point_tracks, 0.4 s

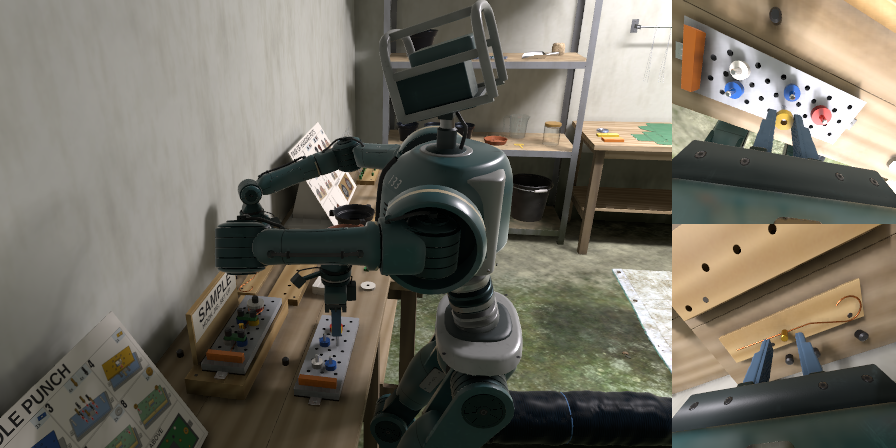R -234 101 1591, 4 91 40, -36 39 -85, 33. L 1 236 1231, 2 92 39, 1 -39 92, 22. Base. Camera 781, -2 -92 -40
0: (251.8, 219.8, 1.543)
1: (260.1, 253.1, 1.614)
2: (251.4, 261.0, 1.569)
10: (334.6, 279.9, 1.185)
11: (335.6, 320.9, 1.251)
12: (335.5, 331.3, 1.212)
base: (0.000, 0.000, 0.000)

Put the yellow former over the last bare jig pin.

0: (252.0, 224.0, 1.548)
1: (259.9, 257.4, 1.617)
2: (252.0, 264.8, 1.575)
10: (334.8, 281.4, 1.185)
11: (335.8, 325.0, 1.241)
12: (335.7, 329.9, 1.223)
